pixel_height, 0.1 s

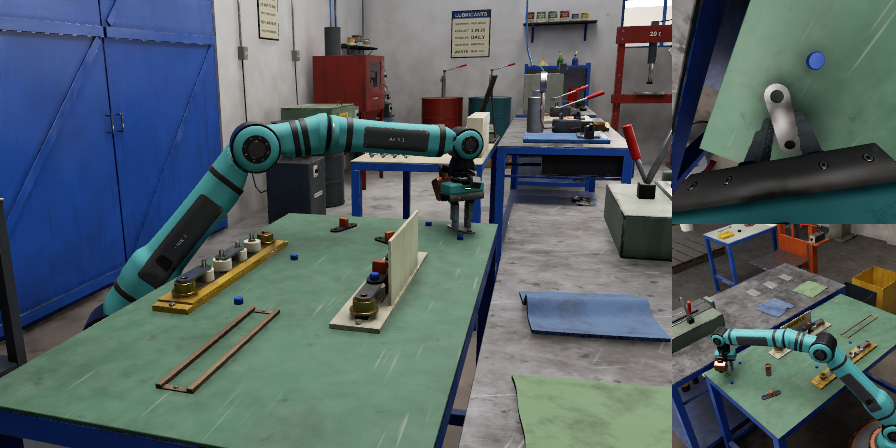R 333 411 1639, 0 100 0, -90 0 -43, 31. Base. Camera 429, 0 24 97, 100 2 0

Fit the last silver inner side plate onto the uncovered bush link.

R448217043500506500491 B500500500
